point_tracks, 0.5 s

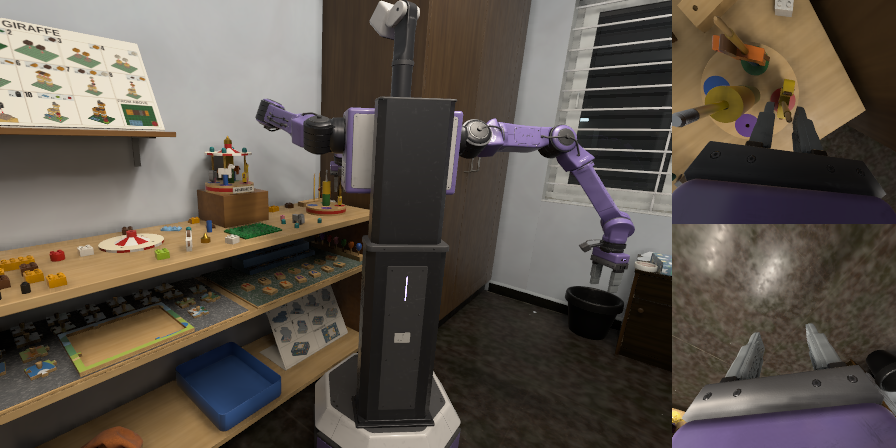R 912 207 1188, -2 97 25, -13 -25 96, 60. L 19 -161 1575, -4 85 52, 100 1 6, 28. Base. Camera 1120, 3 -97 -24
0: (610.1, 250.3, 1.158)
1: (613.0, 288.7, 1.150)
2: (592.5, 279.0, 1.226)
10: (340.6, 162.4, 1.513)
11: (344.5, 187.6, 1.576)
12: (333.9, 187.3, 1.573)
base: (0.000, 0.000, 0.000)

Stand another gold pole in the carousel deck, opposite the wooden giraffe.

0: (610.2, 250.4, 1.158)
1: (613.1, 288.8, 1.150)
2: (592.6, 279.0, 1.226)
10: (337.4, 133.8, 1.529)
11: (339.3, 160.8, 1.585)
12: (329.8, 160.9, 1.564)
